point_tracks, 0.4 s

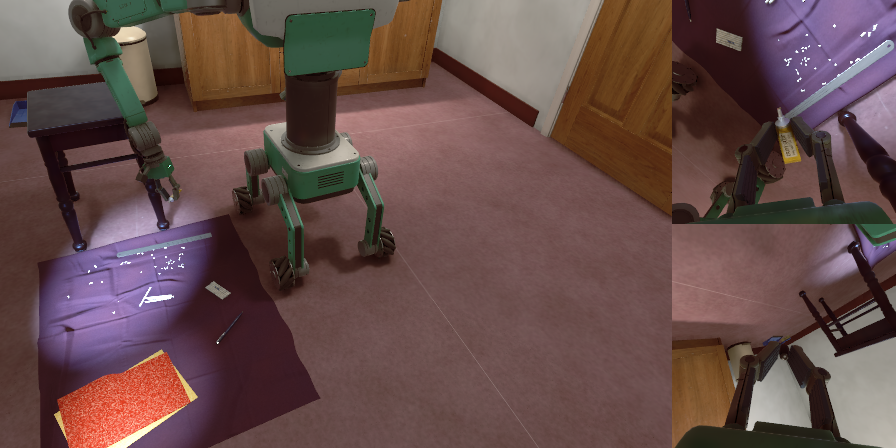R -206 -509 1779, -84 39 37, -38 5 -92, 13. L -544 -91 1473, 16 81 56, -98 7 18, 20. Base. Camera 1125, 5 -77 -63
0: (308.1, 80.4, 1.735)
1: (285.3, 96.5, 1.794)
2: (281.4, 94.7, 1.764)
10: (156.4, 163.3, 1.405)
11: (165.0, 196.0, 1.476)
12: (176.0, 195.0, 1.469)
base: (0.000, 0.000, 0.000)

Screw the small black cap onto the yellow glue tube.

0: (307.9, 80.3, 1.734)
1: (283.7, 94.0, 1.790)
2: (282.6, 97.0, 1.766)
10: (164.5, 139.2, 1.397)
11: (178.8, 172.2, 1.470)
12: (189.1, 168.2, 1.468)
